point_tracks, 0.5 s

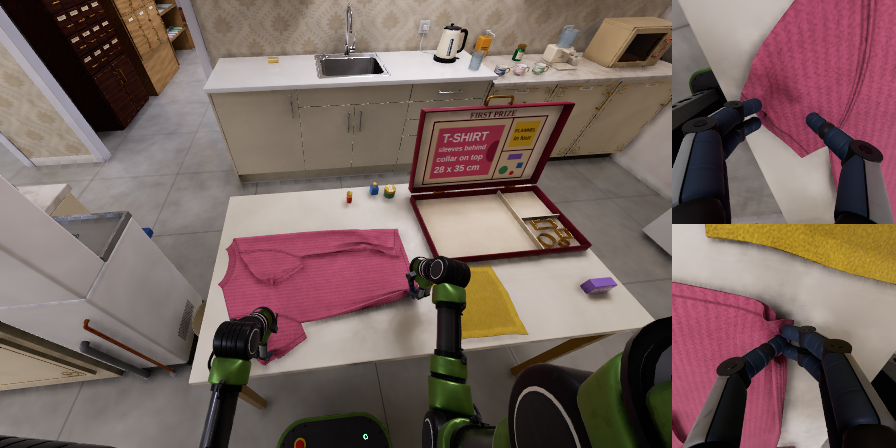R 257 221 872, 0 66 75, 38 69 -61, 0, tips 0 -5 145, 12 6 147, -12 4 146. L -193 340 769, 0 66 75, 20 -74 65, 49, tips 0 33 145, 12 -32 147, -12 -33 147. Base. Head -6 49. Camera 847, 0 -66 -75
0: (421.6, 270.8, 0.781)
1: (411.1, 287.2, 0.878)
2: (414.5, 292.4, 0.865)
3: (0.000, -0.005, 0.145)
4: (0.012, 0.006, 0.147)
5: (-0.012, 0.004, 0.146)
10: (260.0, 324.1, 0.679)
11: (272.9, 327.7, 0.791)
12: (264.3, 351.9, 0.747)
13: (0.000, 0.033, 0.145)
14: (0.012, -0.032, 0.147)
15: (-0.012, -0.033, 0.147)
base: (0.000, 0.000, 0.000)
head: (-0.099, 0.851)

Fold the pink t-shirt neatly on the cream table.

0: (421.6, 270.8, 0.782)
1: (411.1, 287.2, 0.878)
2: (414.5, 292.3, 0.866)
3: (0.000, 0.024, 0.127)
4: (0.012, -0.018, 0.134)
5: (-0.012, -0.017, 0.134)
10: (260.8, 324.8, 0.684)
11: (273.7, 328.1, 0.797)
12: (264.9, 352.5, 0.752)
13: (0.000, 0.034, 0.145)
14: (0.012, -0.033, 0.146)
